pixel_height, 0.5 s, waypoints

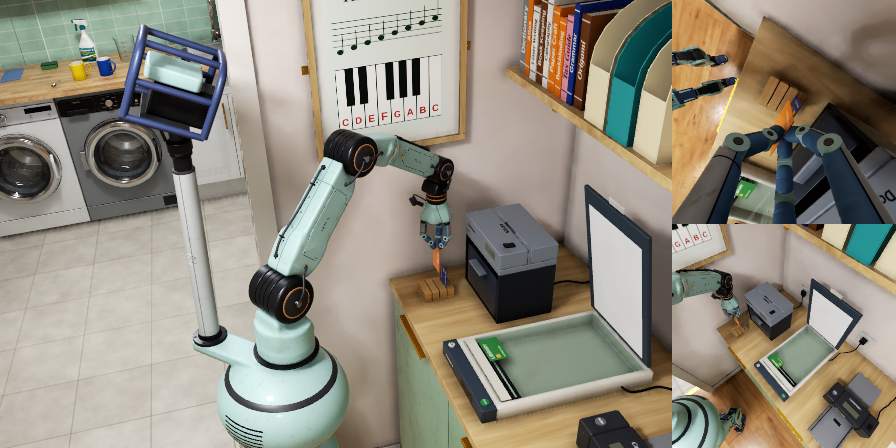R 209 1124 1715, 0 100 0, 98 0 22, 0, tips 0 -8 147, 6 5 146, -6 5 146. Camera 1303, -4 51 86, 100 8 0

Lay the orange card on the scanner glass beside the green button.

R457270194523550535500t500509496i491493495m510493494
